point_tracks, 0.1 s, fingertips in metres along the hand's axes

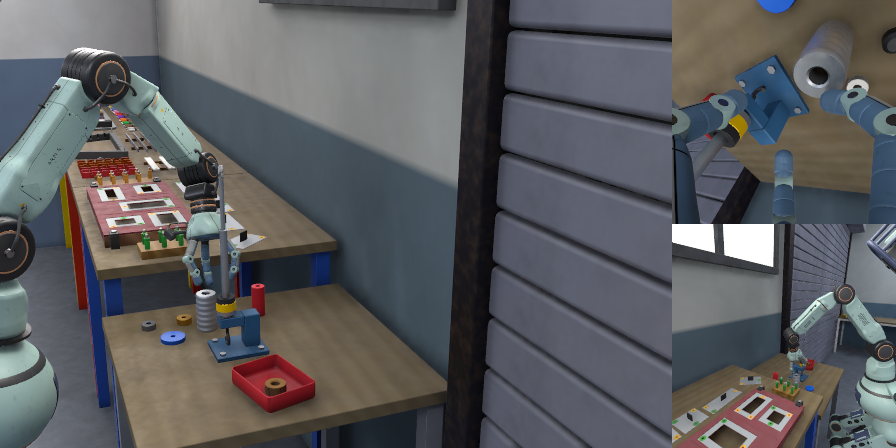R -280 123 1716, 15 98 -10, 64 -2 76, 66, tips 0 -42 147, 36 20 146, -35 20 147. Base. Camera 753, 0 -96 -29
0: (204.8, 225.0, 1.728)
1: (196.8, 278.4, 1.683)
2: (226.0, 275.6, 1.749)
3 thumb: (0.000, -0.042, 0.147)
4 index: (0.036, 0.020, 0.146)
5 middle: (-0.035, 0.020, 0.147)
base: (0.000, 0.000, 0.000)

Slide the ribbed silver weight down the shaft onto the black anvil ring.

0: (199.8, 226.1, 1.751)
1: (191.6, 278.9, 1.707)
2: (220.6, 276.0, 1.774)
5 middle: (-0.036, 0.020, 0.147)
